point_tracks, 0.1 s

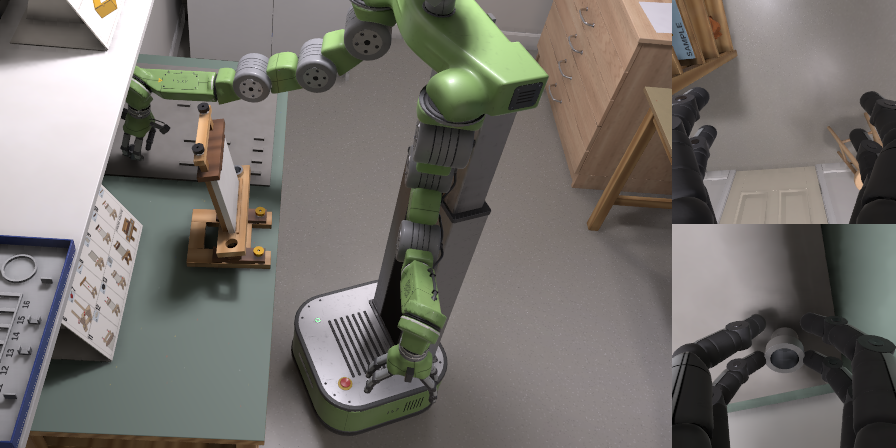R -567 -215 2119, -21 61 76, -29 71 -64, 28, tips 18 -22 147, 18 21 147, -18 24 147, -18 -24 147. L 141 353 1606, -10 65 75, 99 15 0, 124, tips 19 71 146, 18 -70 147, -18 -70 147, -18 70 147. Base. Camera 1579, 10 -65 -76
0: (138.2, 118.3, 2.027)
1: (141.6, 143.0, 2.134)
2: (134.0, 153.6, 2.104)
3: (0.018, -0.022, 0.147)
4: (0.018, 0.021, 0.147)
5: (-0.018, 0.024, 0.147)
6: (-0.018, -0.024, 0.147)
10: (409.3, 356.5, 1.515)
11: (432.6, 389.9, 1.605)
12: (367.1, 379.9, 1.606)
13: (0.019, 0.071, 0.146)
14: (0.018, -0.070, 0.147)
15: (-0.018, -0.070, 0.147)
16: (-0.018, 0.070, 0.147)
base: (0.000, 0.000, 0.000)

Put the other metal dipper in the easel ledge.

0: (138.4, 118.8, 2.023)
1: (141.8, 143.3, 2.131)
2: (134.0, 154.0, 2.100)
3: (0.019, -0.022, 0.147)
4: (0.018, 0.022, 0.147)
5: (-0.018, 0.011, 0.143)
6: (-0.018, -0.011, 0.143)
10: (410.0, 358.9, 1.514)
11: (433.3, 392.0, 1.605)
12: (367.7, 382.0, 1.605)
13: (0.019, 0.070, 0.146)
15: (-0.018, -0.071, 0.147)
16: (-0.018, 0.071, 0.147)
base: (0.004, 0.032, -0.093)
